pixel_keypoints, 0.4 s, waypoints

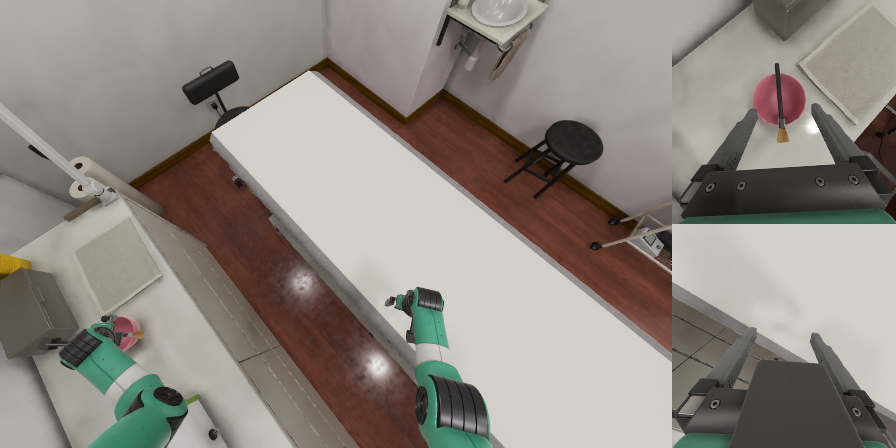R 210 271 818, 0 36 93, 95 28 -11, 80. L -639 314 716, -53 25 81, -3 -96 27, 80. Base. Camera 911, 0 -36 -93

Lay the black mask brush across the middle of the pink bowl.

R574620500549616500579631500 L267673492279636492272693493 B500500500
